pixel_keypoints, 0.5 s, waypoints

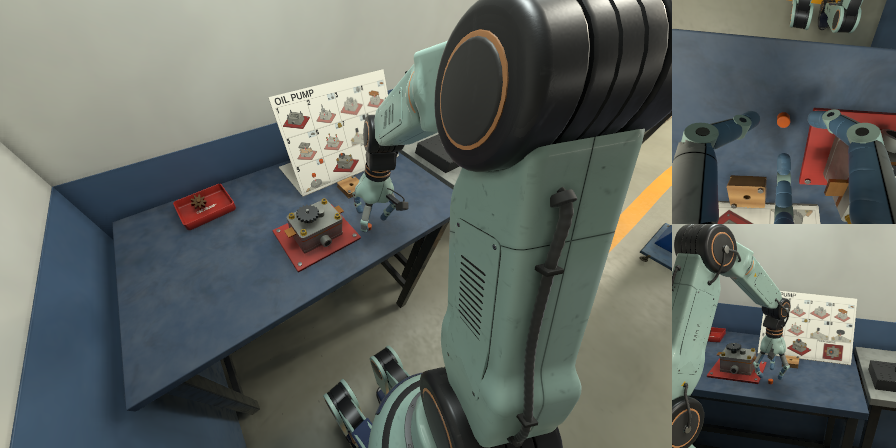R 94 -18 686, -1 65 76, -99 9 -9, 62, tips 0 -39 147, 34 19 146, -34 19 146. Camera 554, 0 -65 -76

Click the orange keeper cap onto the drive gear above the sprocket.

R537443511542491508522494512t500515500i488493500m512493500
